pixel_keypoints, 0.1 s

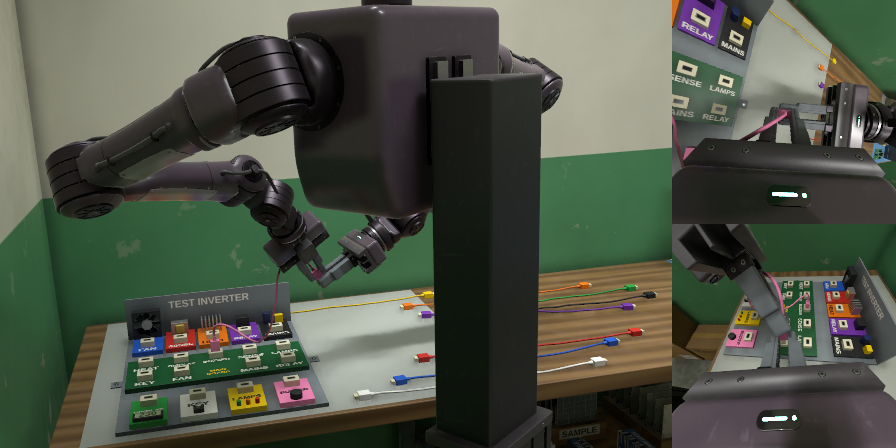R -25 108 1442, -79 59 -17, -35 -20 91, 11. L -42 90 1428, 33 60 73, 76 -62 17, 17. Base. Camera 1442, -5 -97 -23

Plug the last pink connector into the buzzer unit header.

R534526500491586494482576506 L455513500482562499473572501 B500500500
